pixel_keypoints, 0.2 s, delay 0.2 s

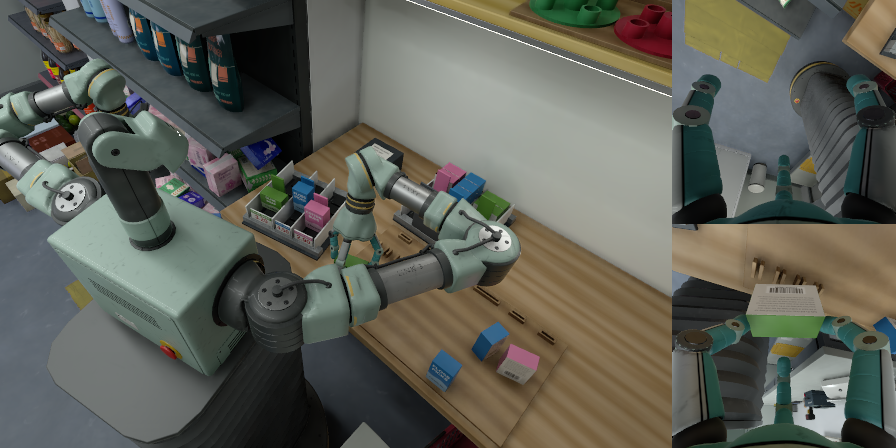R 26 94 962, -14 86 50, 60 47 -65, 71, tips 0 -48 147, 41 27 147, -28 16 145. L -509 -152 1091, -1 66 75, 97 -16 15, 142, tips 0 82 147, 71 -41 147, -71 -41 147. Base. Camera 929, 1 -66 -75

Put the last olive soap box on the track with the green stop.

R482447554467502546483526558t500511499i491485498m500500500 L286354500t500500500 B500500500
